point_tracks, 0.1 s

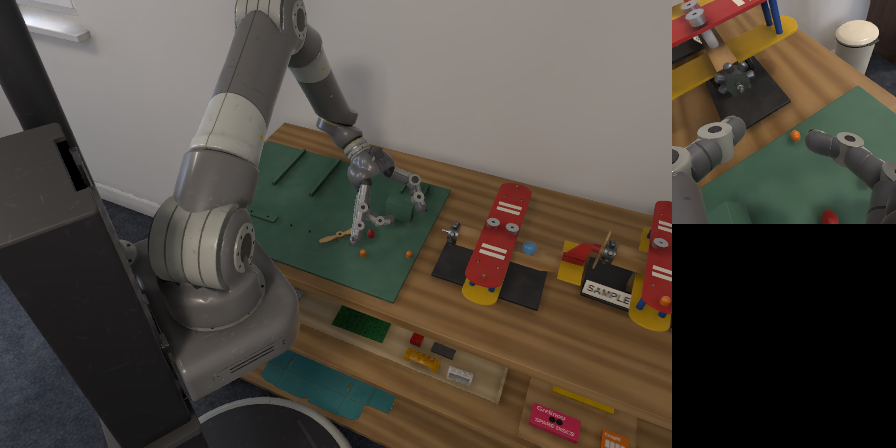R 153 -20 1159, 54 83 -11, -83 52 -20, 56, tips 0 -50 175, 30 125 157, 0 29 160, -30 123 158. Base. Camera 1636, -2 -74 -67
0: (372.3, 172.2, 1.173)
1: (413.8, 206.3, 1.167)
2: (387.6, 223.0, 1.151)
3: (0.000, -0.050, 0.175)
4: (0.030, 0.125, 0.157)
5: (0.000, 0.029, 0.160)
6: (-0.030, 0.123, 0.158)
base: (0.000, 0.000, 0.000)

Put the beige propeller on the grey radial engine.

0: (371.1, 169.7, 1.168)
1: (407.3, 208.3, 1.165)
2: (384.9, 220.6, 1.158)
3: (0.000, -0.037, 0.160)
4: (0.030, 0.124, 0.157)
5: (0.000, 0.025, 0.160)
6: (-0.030, 0.125, 0.157)
